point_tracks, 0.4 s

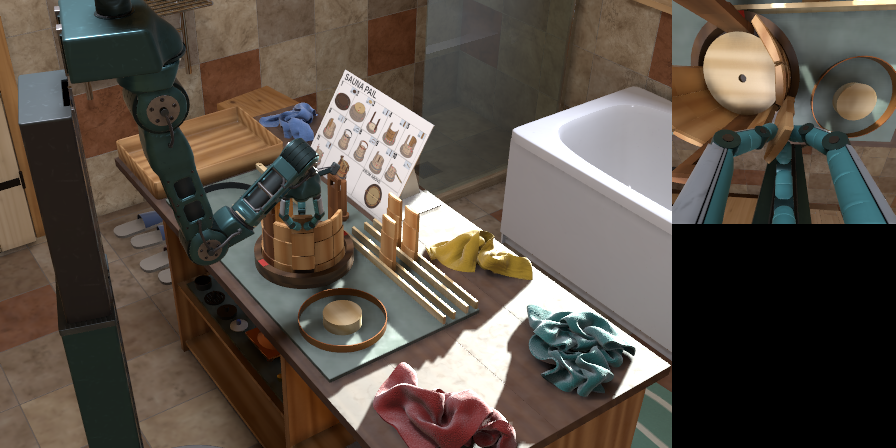R -78 -2 2034, 1 78 62, 5 62 -78, 11, tips 0 -17 152, 10 6 151, -10 6 150. Base. Camera 2184, -1 -83 -56
0: (299.6, 180.0, 1.960)
1: (301.1, 218.1, 2.046)
2: (301.4, 226.3, 2.022)
3: (0.000, -0.017, 0.152)
4: (0.010, 0.006, 0.151)
5: (-0.010, 0.006, 0.150)
base: (0.000, 0.000, 0.000)

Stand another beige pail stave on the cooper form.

0: (300.4, 181.1, 1.979)
1: (301.8, 220.4, 2.061)
2: (302.1, 225.7, 2.045)
3: (0.000, -0.003, 0.146)
4: (0.008, -0.002, 0.148)
5: (-0.008, -0.002, 0.148)
